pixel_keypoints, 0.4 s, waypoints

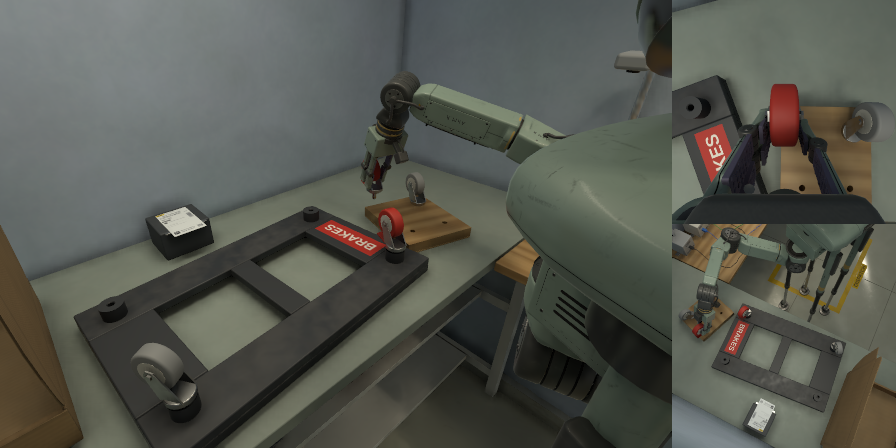R 101 -123 968, -15 63 76, 91 -23 36, 33. Base. Camera 511, -1 -87 -50

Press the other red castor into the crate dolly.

R496368462485427470492425459 B500500500
